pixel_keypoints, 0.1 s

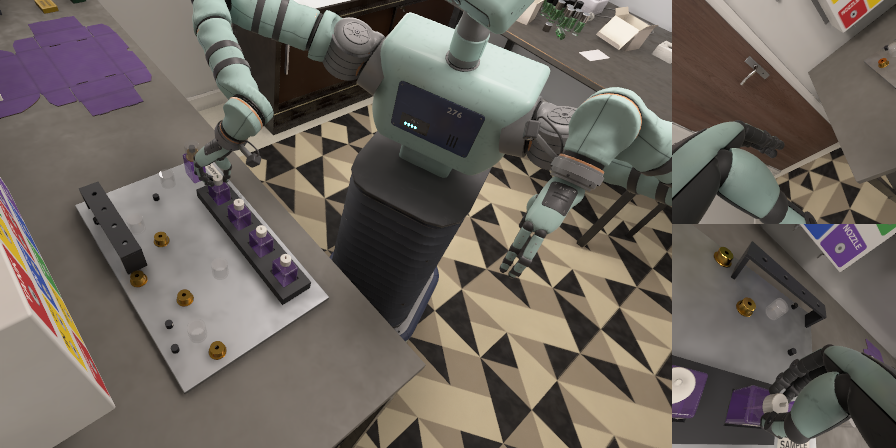R -259 -98 930, -1 52 85, -99 10 -8, 16, tips 12 24 104, 20 52 105, 5 53 105. L 270 32 635, -14 62 77, 49 -63 60, 81, tips 13 10 103, 18 -89 104, 3 -90 105. Base. Camera 784, 14 -62 -77

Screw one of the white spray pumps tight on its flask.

R368377498392429502372435496t500498500i500502500m500502500 L722449500 B500500500
